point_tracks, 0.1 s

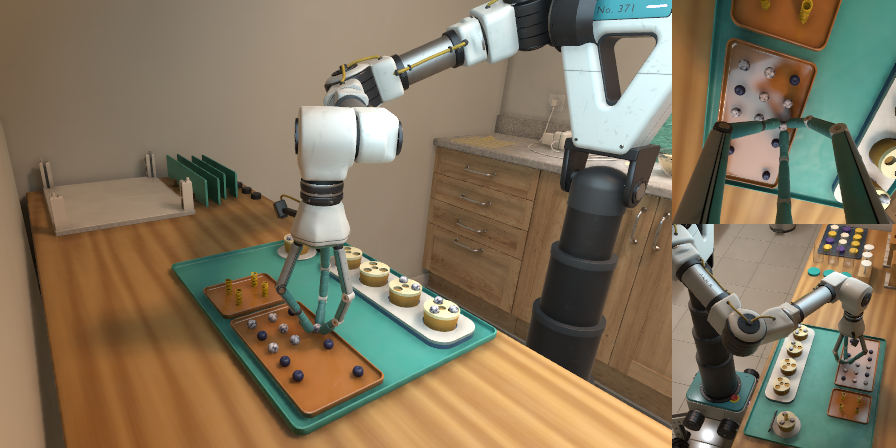R -28 156 681, -4 94 35, 93 -9 35, 11, tips 0 -13 199, 10 5 199, -10 6 199. Base. Camera 414, 4 -94 -35
0: (319.0, 253.0, 0.639)
1: (307.5, 325.1, 0.676)
2: (326.3, 321.6, 0.687)
3: (0.000, -0.013, 0.199)
4: (0.010, 0.005, 0.199)
5: (-0.010, 0.006, 0.199)
base: (0.000, 0.000, 0.000)

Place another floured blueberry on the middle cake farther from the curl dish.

0: (341.9, 234.1, 0.655)
1: (332.9, 305.3, 0.693)
2: (344.4, 303.1, 0.701)
3: (0.000, -0.010, 0.198)
4: (0.005, 0.002, 0.197)
5: (-0.005, 0.003, 0.197)
